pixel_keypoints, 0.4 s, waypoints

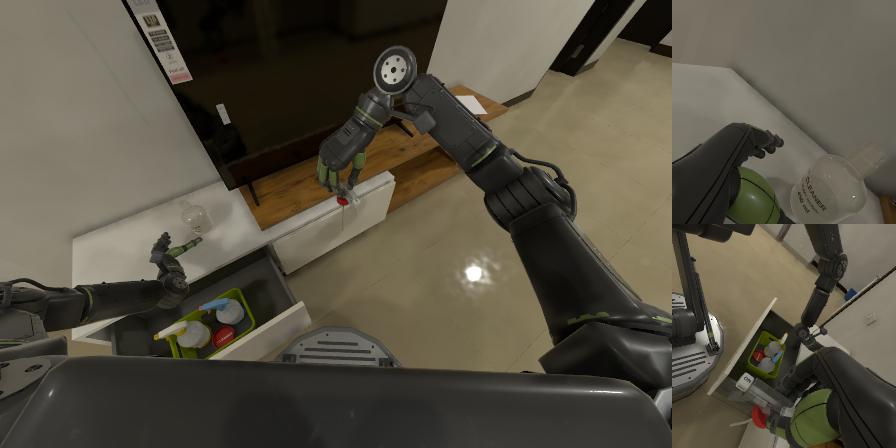R 16 -80 495, 0 57 82, -86 42 -29, 14, tips 16 31 125, 22 60 127, 4 60 125, -12 59 121, -27 55 109. L -517 48 762, 12 -57 81, 99 11 -8, 96, tips 15 12 123, 21 -106 124, 4 -107 126, -12 -107 122, -28 -104 102. Base. Camera 1138, 0 -57 -82

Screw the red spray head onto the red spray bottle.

R508372501511442497503446504t502525492i498485494m500497499r500496498l500500500 L328543542368511537337505536t500500501i500500501m500500500r500500500 B500500500
